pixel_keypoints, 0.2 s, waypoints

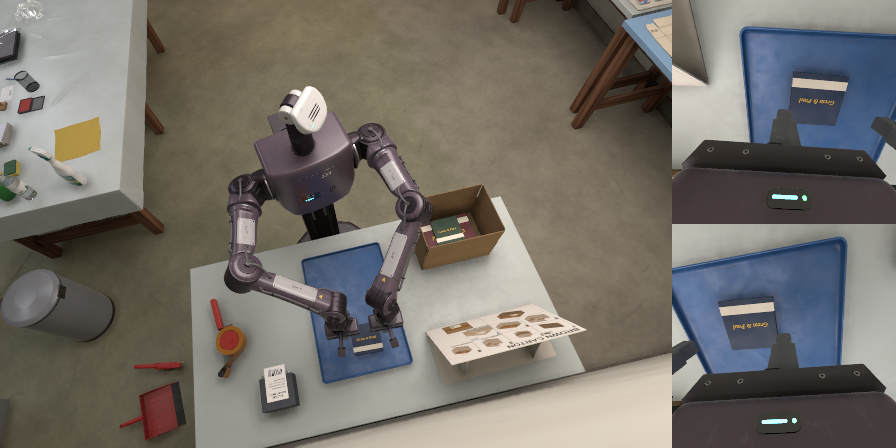R 33 403 1354, 13 51 85, -98 19 4, 0. L 175 377 1353, 9 51 85, -98 17 0, 0. Base. Camera 1492, -10 -45 -89

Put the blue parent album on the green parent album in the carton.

R504653506511666506505667506 L548641506 B500500500
